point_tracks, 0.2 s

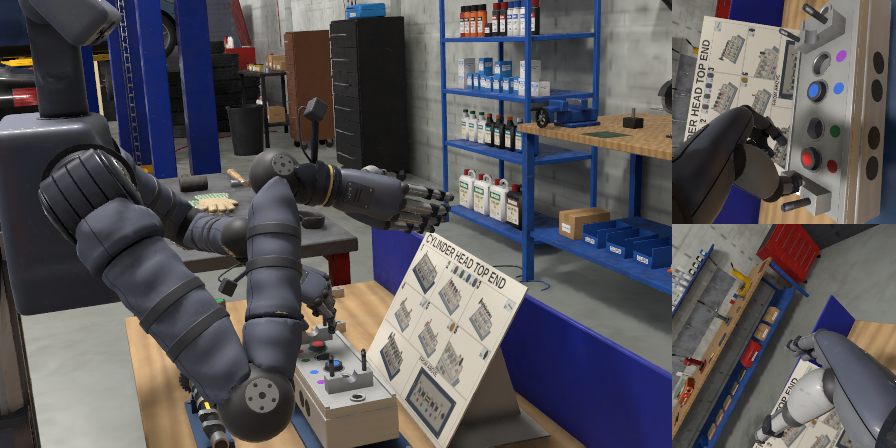R 115 -55 1197, 59 -7 81, 77 37 -53, 96, tips 15 -12 123, 21 106 124, 4 106 125, -13 107 122, -28 104 102. L -35 189 1485, 25 77 59, -89 -6 46, 25, tips 15 -19 125, 15 -75 126, 6 -44 74, -10 -40 66, -21 -39 59. Base. Camera 1452, -5 -97 -23
0: (367.2, 188.8, 1.100)
1: (380.8, 173.3, 1.228)
2: (444.0, 199.9, 1.167)
3: (0.015, -0.012, 0.123)
4: (0.021, 0.106, 0.124)
5: (0.004, 0.106, 0.125)
6: (-0.013, 0.107, 0.122)
7: (-0.028, 0.104, 0.102)
10: (298.5, 277.8, 1.414)
11: (305.8, 323.5, 1.495)
12: (327.0, 326.4, 1.474)
13: (0.015, -0.019, 0.125)
14: (0.015, -0.075, 0.126)
15: (0.006, -0.044, 0.074)
16: (-0.010, -0.040, 0.066)
17: (-0.021, -0.039, 0.059)
base: (0.000, 0.000, 0.000)

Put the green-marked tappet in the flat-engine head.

0: (367.2, 188.8, 1.100)
1: (380.8, 173.4, 1.228)
2: (444.0, 200.0, 1.167)
10: (296.9, 255.7, 1.404)
11: (304.1, 302.9, 1.485)
12: (325.5, 305.6, 1.464)
16: (-0.010, -0.040, 0.065)
